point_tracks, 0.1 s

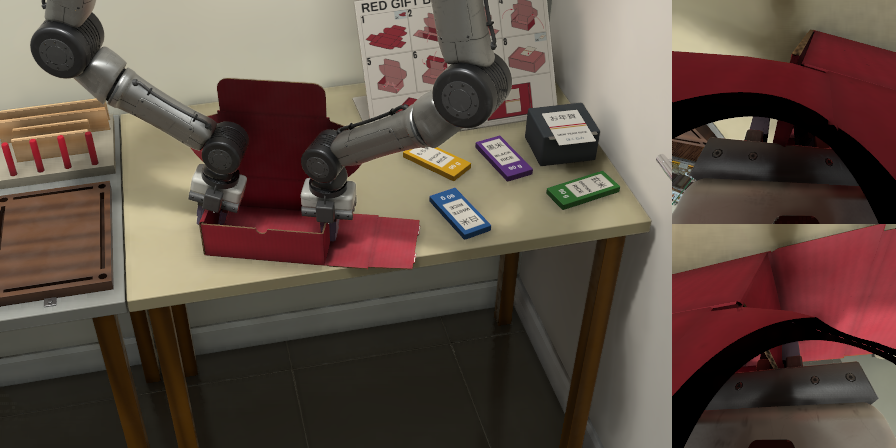R -11 11 1847, 3 76 64, 99 8 -15, 3. L -238 -13 1875, -22 72 66, 96 27 3, 29. Base. Camera 1216, -3 -77 -64
0: (327.0, 178.8, 1.770)
1: (323.5, 228.6, 1.849)
2: (335.3, 229.5, 1.845)
10: (220.4, 169.1, 1.796)
11: (223.8, 219.8, 1.876)
12: (199.1, 212.8, 1.875)
base: (0.000, 0.000, 0.000)

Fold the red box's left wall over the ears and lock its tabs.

0: (327.8, 181.3, 1.774)
1: (324.9, 230.9, 1.852)
2: (335.3, 231.8, 1.850)
10: (221.0, 175.6, 1.806)
11: (223.5, 225.7, 1.886)
12: (199.0, 218.5, 1.884)
